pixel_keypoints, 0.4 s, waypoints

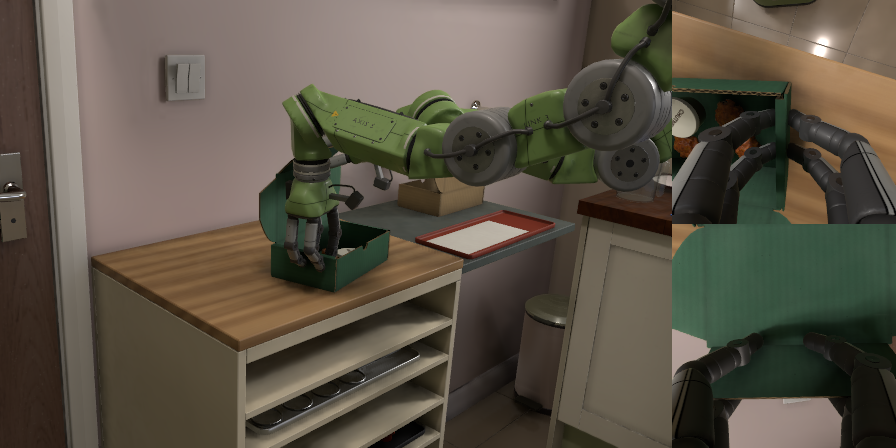R -40 -122 1274, -82 20 54, -50 23 -84, 36, tips 19 -26 146, 18 26 146, -18 27 147, -18 -27 147. L -38 62 1183, 1 93 38, -50 33 -80, 3, tips 18 8 145, 18 -10 146, -18 -10 146, -18 9 146. Base. Camera 1327, 5 -96 -29

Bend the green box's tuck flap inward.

R535411507485401504468409501t500500500i500501501m500499499r500500499 L476454500475555502480550498t500471482i500540471m500541471r500460470 B500500500
